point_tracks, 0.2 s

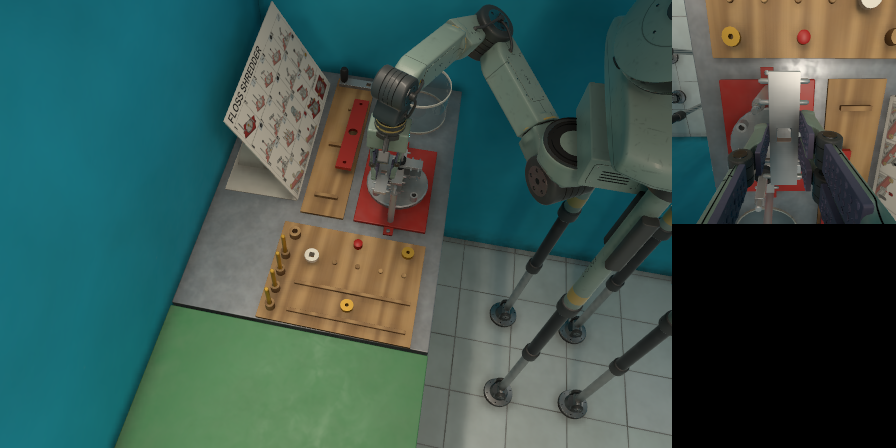R 108 -122 1288, -1 54 84, -98 -18 11, 26. Base. Camera 2009, 0 -54 -84
0: (388.0, 132.0, 1.187)
1: (393.5, 170.0, 1.286)
2: (373.3, 166.4, 1.291)
base: (0.000, 0.000, 0.000)

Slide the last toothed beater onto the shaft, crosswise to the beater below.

0: (400.0, 108.2, 1.196)
1: (403.1, 147.3, 1.295)
2: (386.6, 144.6, 1.299)
